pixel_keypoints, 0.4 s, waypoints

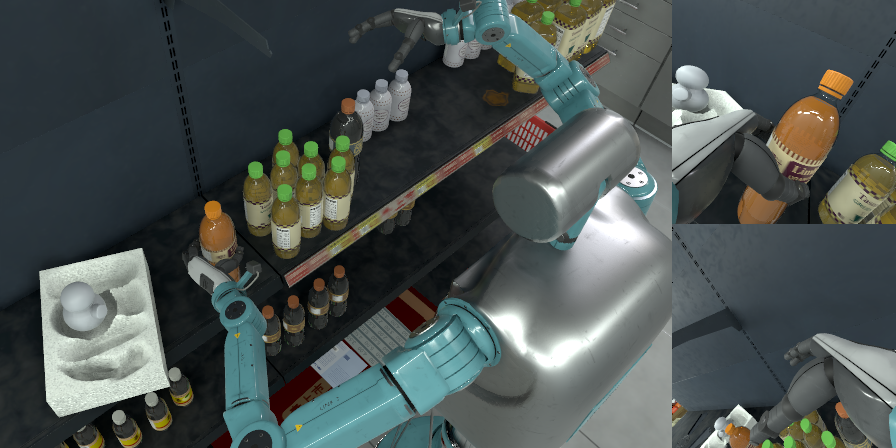R 71 -327 1196, -77 63 -11, -60 -64 48, 96, tips 15 -12 123, 21 106 124, 4 106 125. L -241 48 1318, 14 -48 87, 98 18 -5, 66, tips 15 -7 124, 20 -87 126, 3 -88 125. Camera 1197, 4 -62 -78

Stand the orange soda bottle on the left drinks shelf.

R584182500t500500500i500499500m500500500 L365582500410542499356526501t500520498i501483499m501480499
